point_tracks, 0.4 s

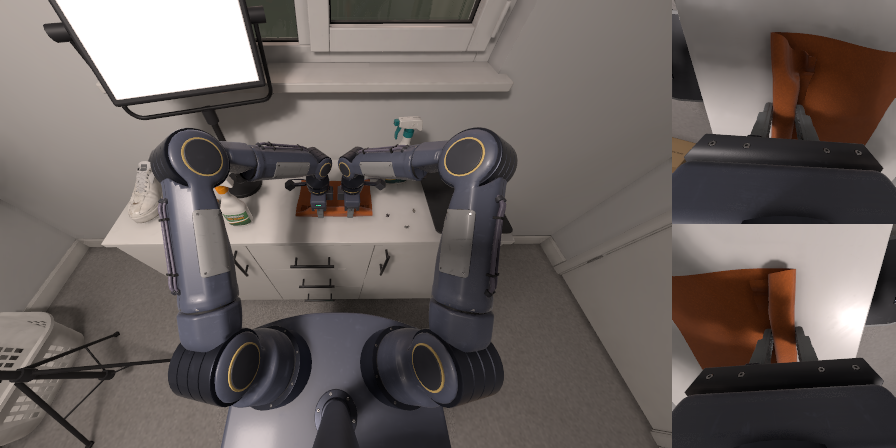R 50 -49 804, 0 53 85, 0 85 -53, 31. L -54 -48 803, 0 53 85, -1 -85 53, 31. Base. Head 0 56. Camera 663, 0 -56 -83
0: (350.9, 186.9, 0.703)
1: (348.8, 203.5, 0.818)
2: (349.3, 215.1, 0.791)
10: (317.7, 187.3, 0.702)
11: (320.1, 203.8, 0.817)
12: (319.8, 215.5, 0.790)
base: (0.000, 0.000, 0.000)
head: (0.000, 0.979)

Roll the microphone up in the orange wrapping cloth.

0: (350.1, 178.5, 0.743)
1: (349.0, 211.1, 0.805)
2: (349.9, 215.0, 0.763)
10: (318.8, 178.2, 0.743)
11: (320.1, 211.0, 0.804)
12: (319.3, 214.8, 0.762)
head: (0.003, 0.976)
